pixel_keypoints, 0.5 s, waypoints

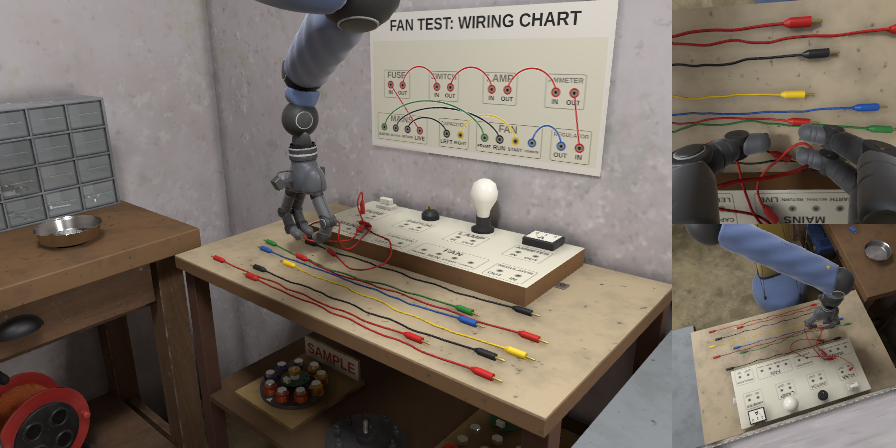R -56 32 1292, 7 95 30, -63 -19 75, 30, tips 0 -27 159, 15 26 160, -15 26 160. Base. Camera 496, -4 -95 -32

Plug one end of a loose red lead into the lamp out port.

R463462496473543498462536495i500500500m500500500 B500500500
